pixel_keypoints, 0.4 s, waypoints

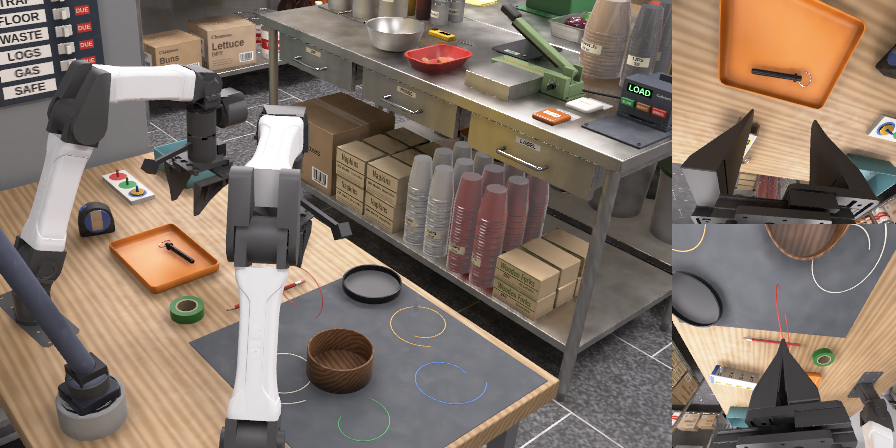R -64 63 1311, -11 81 57, -55 43 -72, 0. L -304 -43 1552, -7 86 51, -69 -41 59, 75. Camera 1715, 3 -87 -50

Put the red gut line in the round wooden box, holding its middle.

hold
